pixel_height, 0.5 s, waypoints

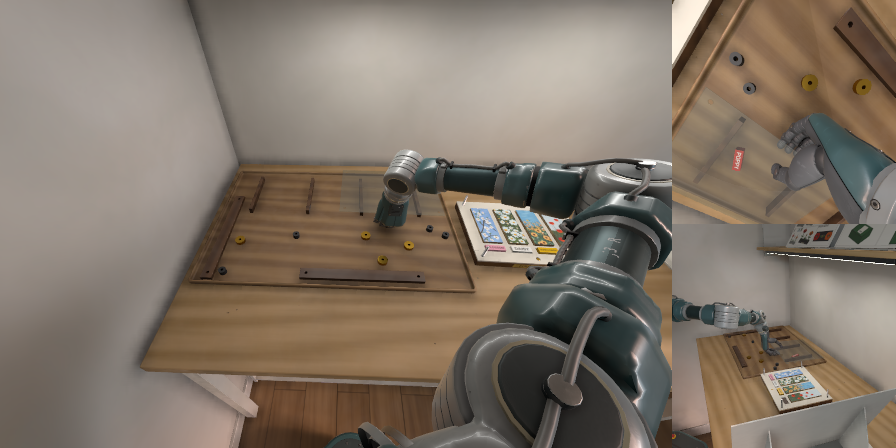R 160 515 559, 4 54 84, -2 84 -54, 24, tips 15 28 124, 21 67 125, 4 67 125, -13 68 122, -28 69 109. Base. Head -38 46. Camera 560, 0 72 69, 100 0 0

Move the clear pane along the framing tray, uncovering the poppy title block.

R392203059529499500493t500505501i500500500m500498499r500501499l500500500 B500499500
